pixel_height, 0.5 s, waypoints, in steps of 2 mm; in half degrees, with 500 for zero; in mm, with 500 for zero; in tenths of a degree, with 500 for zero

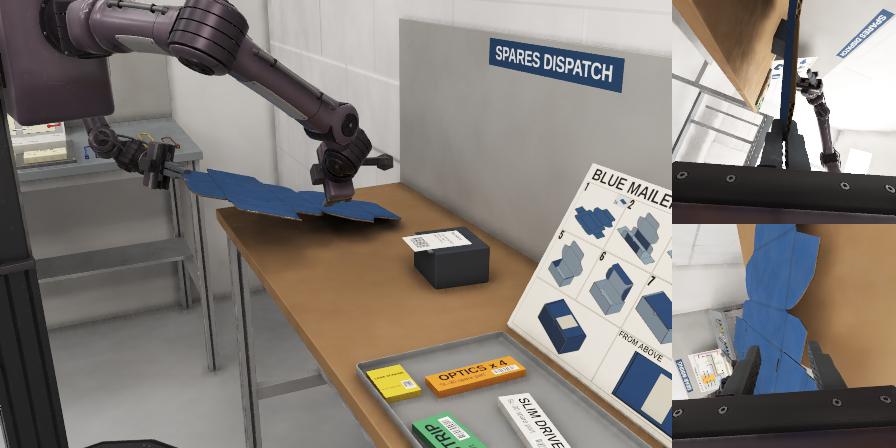R -36 440 1434, -22 57 79, 16 82 -55, 50. L -376 470 1690, 76 6 -65, 23 -96 18, 3. Base. Camera 1447, -1 34 94, 100 3 0

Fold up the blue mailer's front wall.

L176161499497506504498
